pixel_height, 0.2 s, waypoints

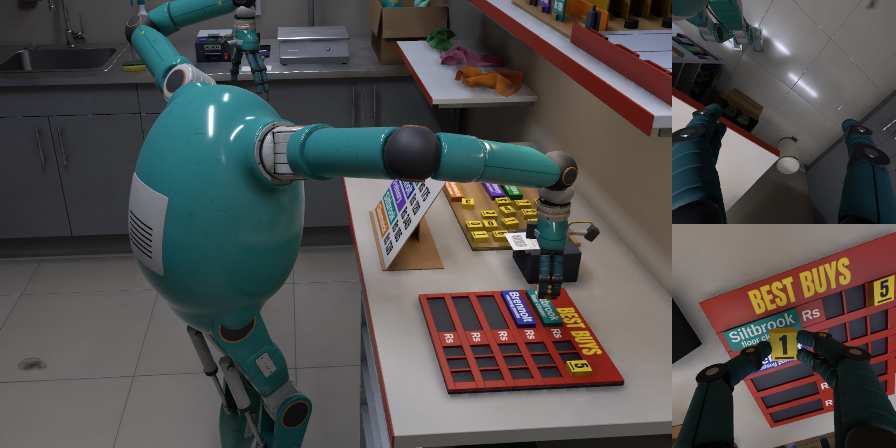R 403 734 1159, 4 100 -7, -19 -6 -98, 26, tips 0 -22 145, 12 21 146, -12 21 147. L -249 550 1937, -1 100 -1, -62 0 78, 126, tips 0 75 145, 12 -74 147, -12 -74 147. Base. Camera 822, 0 46 89, 100 1 0

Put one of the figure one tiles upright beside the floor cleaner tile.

R558307073499483499485t500508498i500494498m500494498 L247081272500500500500
